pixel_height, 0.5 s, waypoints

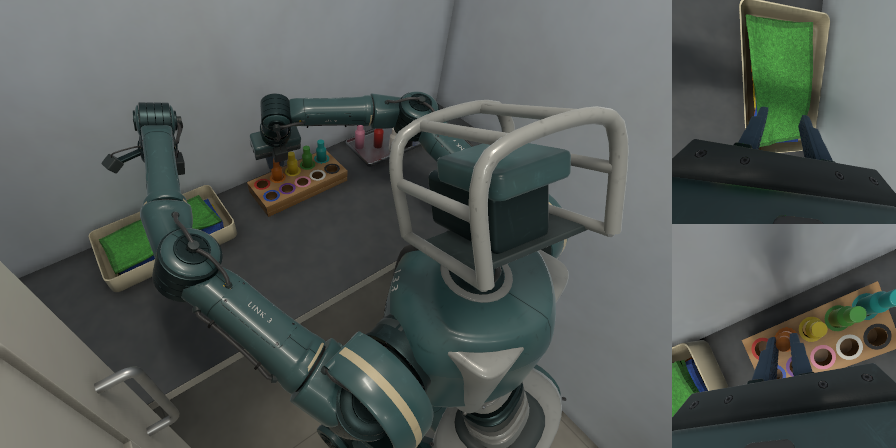R -165 691 832, -15 93 34, 92 1 38, 18. L -382 627 643, -27 96 6, -39 -16 91, 44. Base. Camera 781, -1 75 67, 100 2 0

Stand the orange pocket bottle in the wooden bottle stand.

R275161090500500500514 L162196154 B500500500
